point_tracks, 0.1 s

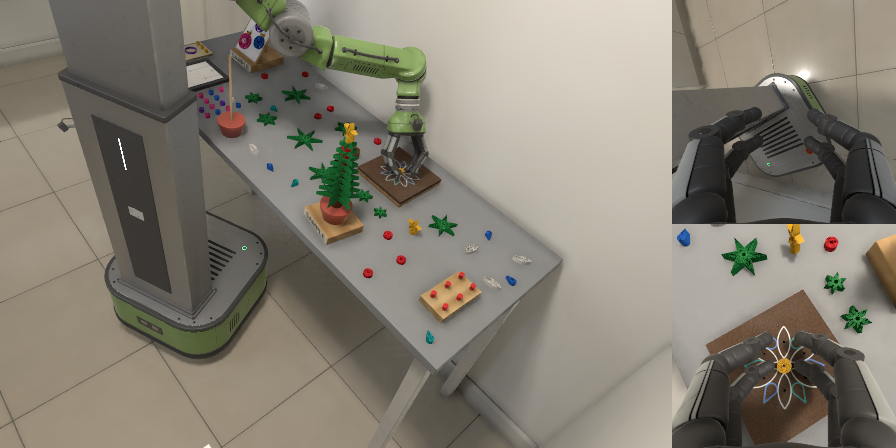R 175 -143 1271, -2 95 30, -97 5 -23, 23, tips 18 -20 146, 18 20 147, -18 20 146, -18 -20 147. L -716 -179 1483, -3 92 39, -49 -35 79, 50, tips 18 33 147, 18 -33 147, -18 -33 147, -18 33 147. Base. Camera 1630, 13 -67 -73
0: (405.4, 121.1, 1.235)
1: (410.4, 167.8, 1.276)
2: (394.7, 168.3, 1.266)
3: (0.018, -0.020, 0.146)
4: (0.018, 0.020, 0.147)
5: (-0.018, 0.020, 0.146)
6: (-0.018, -0.020, 0.147)
10: (92.0, 124.2, 1.436)
11: (97.3, 160.9, 1.511)
12: (99.8, 166.8, 1.455)
13: (0.018, 0.033, 0.147)
14: (0.018, -0.033, 0.147)
15: (-0.018, -0.033, 0.147)
16: (-0.018, 0.033, 0.147)
base: (0.000, 0.000, 0.000)

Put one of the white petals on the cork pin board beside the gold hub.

0: (406.5, 116.9, 1.226)
1: (411.5, 164.1, 1.267)
2: (395.6, 164.5, 1.257)
3: (0.018, -0.020, 0.147)
5: (-0.018, 0.020, 0.147)
10: (92.0, 124.2, 1.436)
11: (97.3, 160.9, 1.511)
12: (99.9, 166.8, 1.455)
